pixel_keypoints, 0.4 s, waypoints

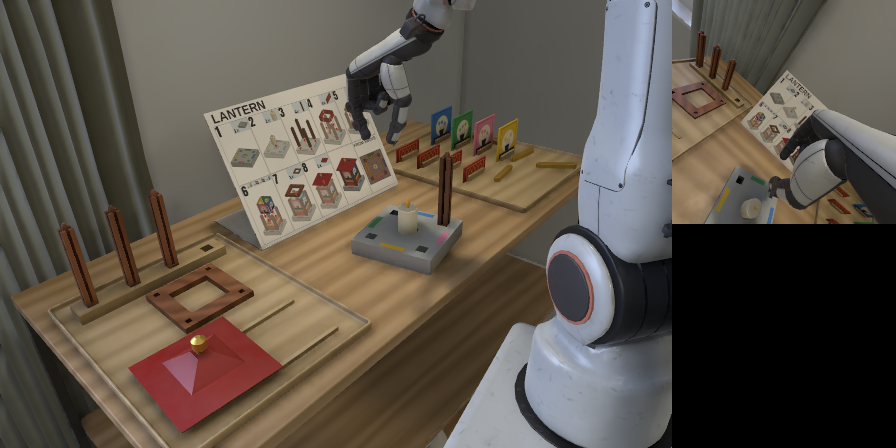R 78 -169 985, 7 87 49, -80 -25 55, 19, tips 22 38 176, 22 95 178, 9 62 105, -14 57 93, -30 55 84. Base. Camera 585, -6 -87 -49

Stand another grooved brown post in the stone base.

R454274479469377477451370482t500499500i500499500m500500500r500500500l500500499 B500500500
